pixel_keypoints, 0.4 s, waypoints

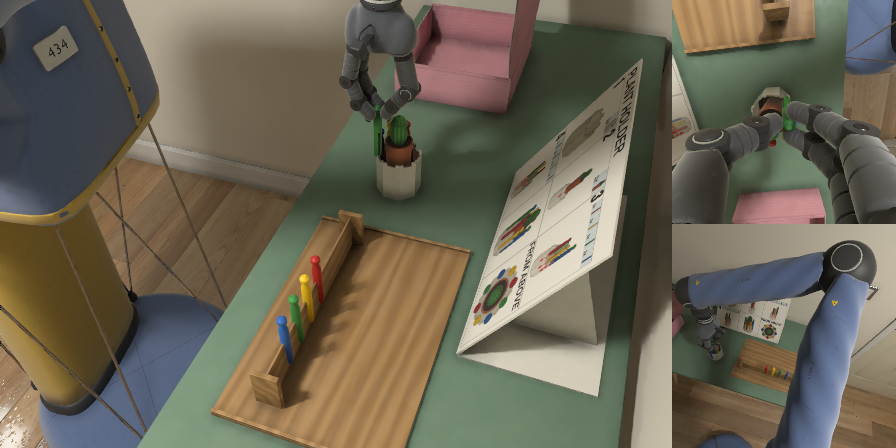R 71 -189 1073, 4 71 70, -85 -34 40, 1, tips 0 -12 176, 15 12 178, -15 11 178. Camera 806, -5 -71 -70

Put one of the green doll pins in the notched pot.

R543226503547328504538324502t500502499i500499500m500498499
